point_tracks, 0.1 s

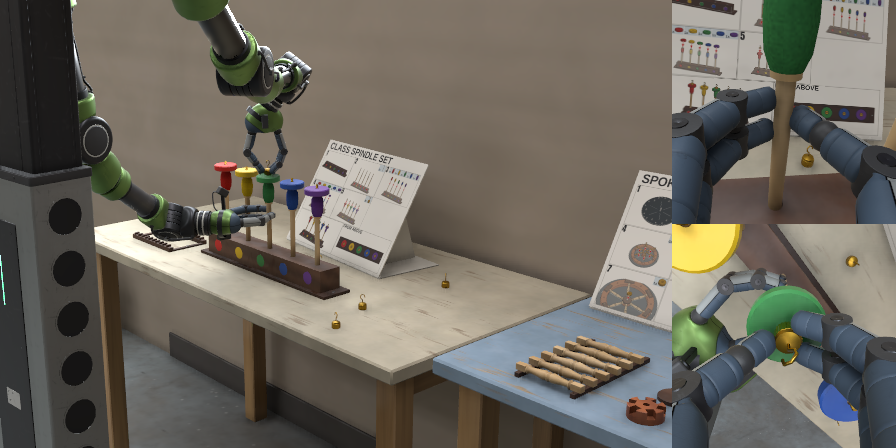R -167 -137 2314, 3 96 27, 99 -7 12, 10, tips 0 -14 145, 12 13 146, -12 13 146. L -169 -22 2340, 84 -15 52, 54 22 -81, 6, tips 0 11 145, 12 -12 146, -12 -12 147. Base. Camera 740, 0 -96 -26
0: (263.0, 116.7, 2.281)
1: (259.5, 166.5, 2.312)
2: (272.0, 165.7, 2.315)
3: (0.000, -0.014, 0.145)
4: (0.012, 0.013, 0.146)
5: (-0.012, 0.013, 0.146)
10: (221.3, 221.3, 2.278)
11: (268.4, 215.2, 2.329)
12: (263.2, 212.9, 2.351)
13: (0.000, 0.011, 0.145)
14: (0.012, -0.012, 0.146)
15: (-0.012, -0.012, 0.147)
base: (0.000, 0.000, 0.000)

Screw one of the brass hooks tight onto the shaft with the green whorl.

0: (263.6, 116.7, 2.284)
1: (262.5, 166.0, 2.318)
2: (269.8, 166.4, 2.310)
3: (0.000, -0.004, 0.141)
4: (0.012, 0.006, 0.144)
5: (-0.012, 0.007, 0.144)
10: (225.7, 223.1, 2.262)
11: (268.7, 214.9, 2.331)
12: (263.7, 213.4, 2.346)
13: (0.000, -0.001, 0.140)
14: (0.012, -0.003, 0.143)
15: (-0.012, -0.001, 0.142)
